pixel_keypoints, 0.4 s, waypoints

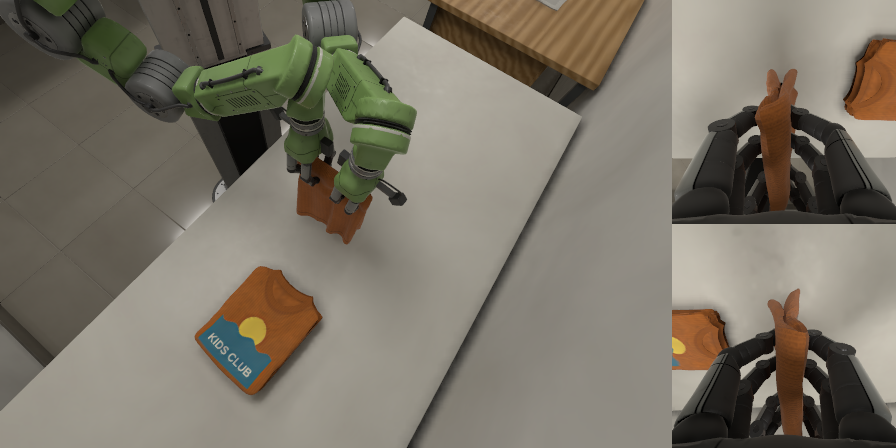R -52 -114 676, -2 41 91, 62 -71 33, 3, tips 18 -7 146, 18 13 147, -18 11 147, -18 -8 147. L 29 -53 659, -14 31 94, -62 71 -33, 3, tips 19 3 146, 18 -16 146, -18 -15 147, -18 4 147. Base. Camera 1622, 8 -36 -93

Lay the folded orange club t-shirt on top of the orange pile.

R471366499472425501477417498t500526484i500462476m500460474r500540472 L524423499509466500514458497t500474483i500538478m500539476r500464473 B566417501
